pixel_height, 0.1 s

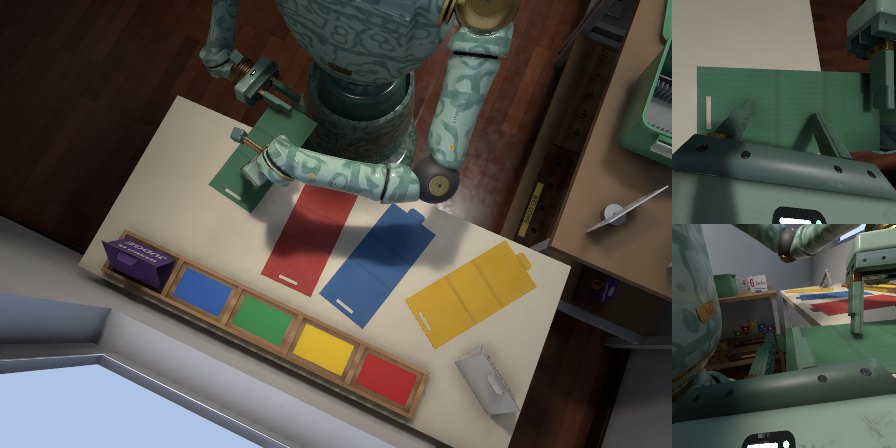R -101 1041 535, 83 -1 -56, -56 -13 -82, 24. L -168 1045 397, -34 87 36, 72 0 69, 80. Base. Camera 1062, 0 97 23, 100 0 0

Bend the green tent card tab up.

R287098017463500525500 L259159013500501499499 B500500500
